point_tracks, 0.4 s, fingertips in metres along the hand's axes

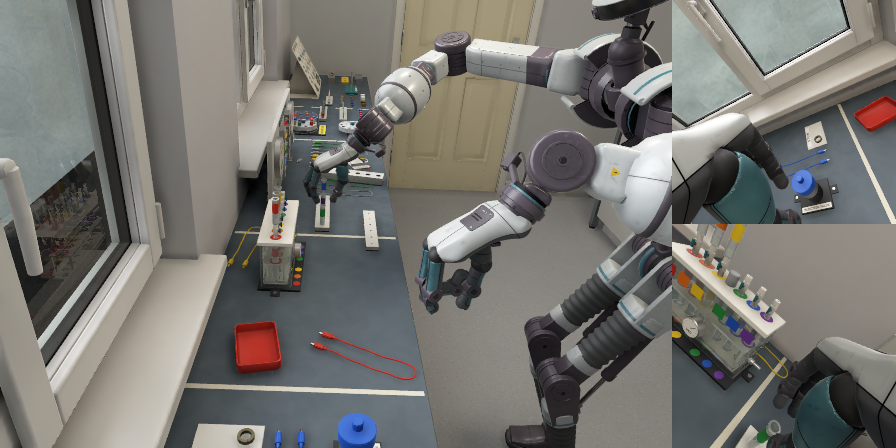R -32 -82 1544, -15 85 51, -97 -3 -23, 30, tips 21 33 153, 34 83 155, 9 83 154. L 169 115 787, -4 88 47, 96 -9 26, 15, tips 22 -34 153, 23 -83 155, 9 -54 93. Base. Camera 777, 4 -88 -48
0: (329.8, 158.1, 1.483)
1: (332.2, 195.7, 1.549)
2: (315.8, 194.9, 1.538)
3 thumb: (0.021, 0.033, 0.153)
4 index: (0.034, 0.083, 0.155)
5 middle: (0.009, 0.083, 0.154)
10: (460.1, 229.4, 0.730)
11: (458.0, 297.8, 0.791)
12: (437.2, 300.8, 0.782)
13 thumb: (0.022, -0.034, 0.153)
14 index: (0.023, -0.083, 0.155)
15 middle: (0.009, -0.054, 0.093)
base: (0.000, 0.000, 0.000)

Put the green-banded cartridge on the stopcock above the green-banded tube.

0: (329.6, 160.2, 1.486)
1: (331.7, 197.3, 1.553)
2: (315.2, 196.5, 1.541)
3 thumb: (0.022, 0.033, 0.153)
10: (460.1, 229.7, 0.730)
11: (457.9, 298.0, 0.791)
12: (437.2, 301.0, 0.782)
13 thumb: (0.021, -0.033, 0.153)
